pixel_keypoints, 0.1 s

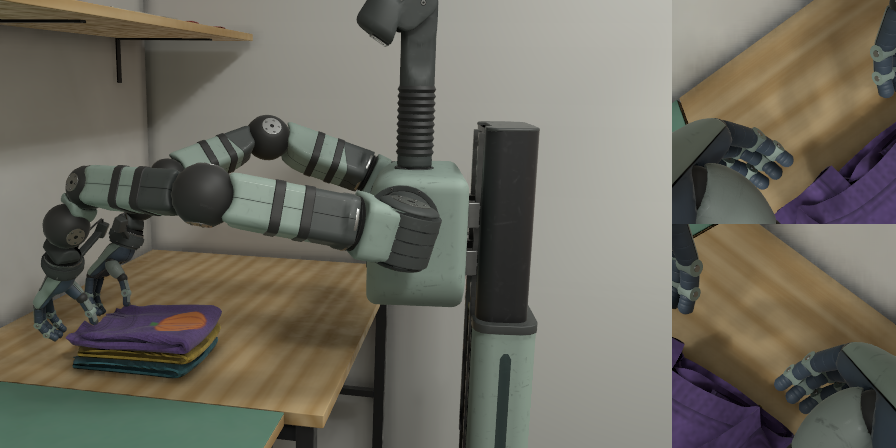R -421 152 1350, 25 95 -18, -93 29 24, 54, tips 12 6 105, 18 72 106, 3 72 105, -11 73 102. L -446 171 1241, 37 83 42, 93 -29 -25, 53, tips 12 -7 104, 18 -72 105, 3 -73 105, -10 -73 102. Base. Camera 497, 2 -98 -20

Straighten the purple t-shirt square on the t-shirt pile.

R266515497295600497259615498t500500500i500500500m500500500r500500500 L207549496262626496224642497t500500500i500500500m500500500r500500500 B500500500
